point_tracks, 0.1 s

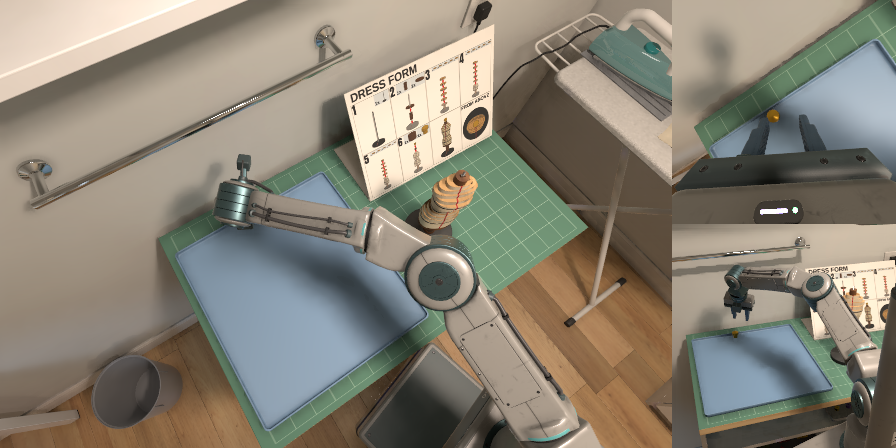R -202 -32 856, -14 1 99, 99 -5 14, 42. Camera 893, 1 -38 -92
0: (242.4, 206.2, 0.737)
1: (234.2, 209.7, 0.851)
2: (261.4, 208.6, 0.860)

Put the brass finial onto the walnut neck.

0: (235.2, 215.1, 0.760)
1: (226.7, 216.6, 0.873)
2: (252.6, 210.9, 0.883)
